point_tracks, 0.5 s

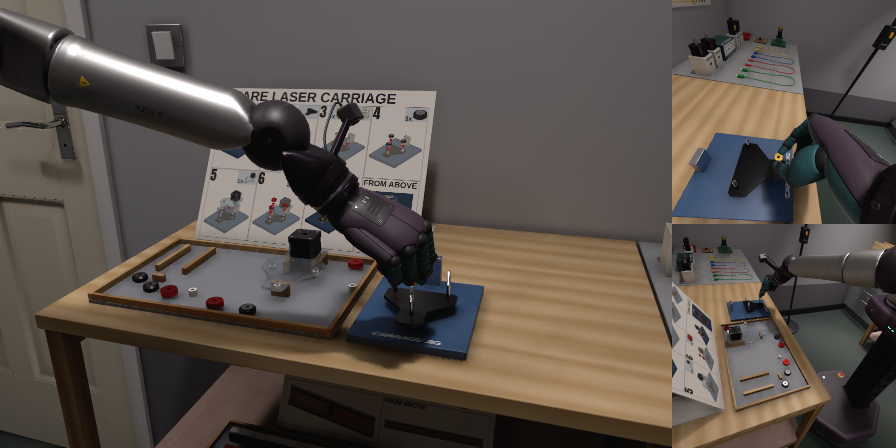R 92 61 716, 28 72 64, 82 17 -55, 3, tips 16 33 124, 16 58 125, 7 44 67, -10 41 60, -21 40 54. Camera 388, -2 -94 -33
0: (388.5, 200.1, 0.640)
1: (401.7, 271.2, 0.722)
2: (418.1, 275.2, 0.710)
3: (0.016, 0.033, 0.124)
4: (0.016, 0.058, 0.125)
5: (0.007, 0.044, 0.067)
6: (-0.010, 0.041, 0.060)
7: (-0.021, 0.040, 0.054)

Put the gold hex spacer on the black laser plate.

0: (387.6, 205.9, 0.643)
1: (401.8, 276.3, 0.725)
2: (416.2, 279.9, 0.714)
3: (0.017, 0.037, 0.123)
4: (0.016, 0.054, 0.124)
6: (-0.010, 0.042, 0.059)
7: (-0.021, 0.041, 0.053)
